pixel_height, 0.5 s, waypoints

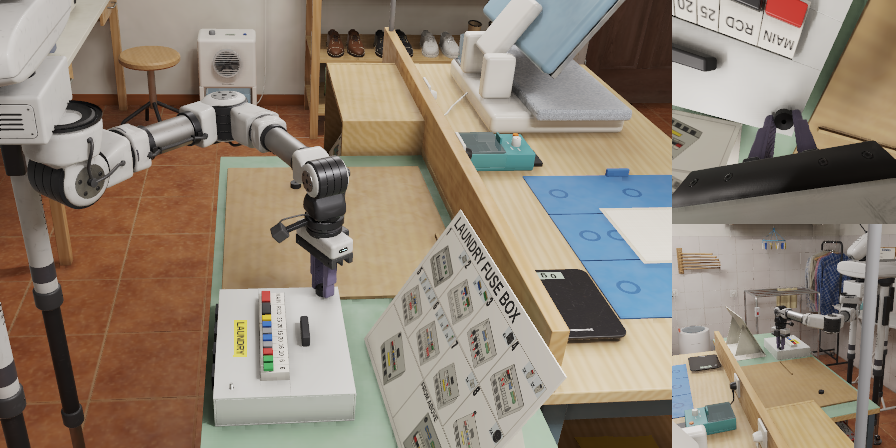R 8 804 1163, 1 100 0, -60 1 80, 24. Base. Camera 881, 2 50 87, 100 -4 0

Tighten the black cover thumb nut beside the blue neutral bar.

R322285077502637501476 B500500500
